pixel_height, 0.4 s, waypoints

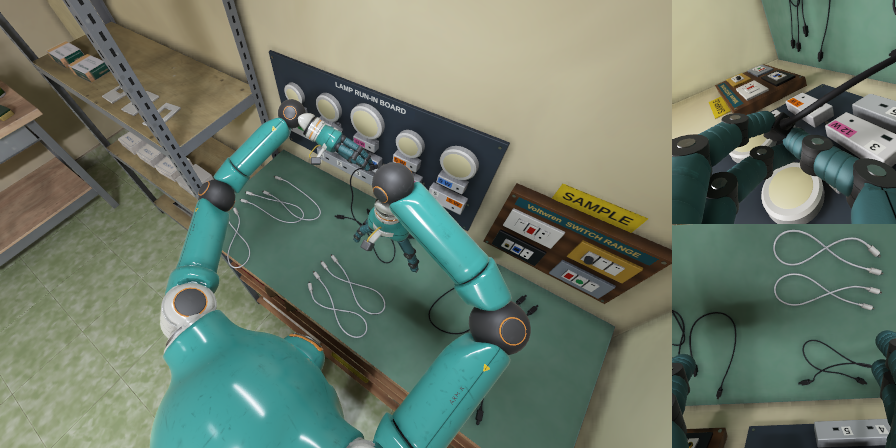R 66 689 381, 0 100 0, -79 0 61, 126, tips 0 -75 146, 12 74 147, -12 74 147. L 32 671 637, 81 44 -39, -19 82 54, 0, tips 0 8 143, 12 -14 147, -12 4 144. Base. Camera 1024, -6 83 55, 100 7 0

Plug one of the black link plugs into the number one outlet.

L360135451482490492500t500484491i500518493m500510494 B500500500
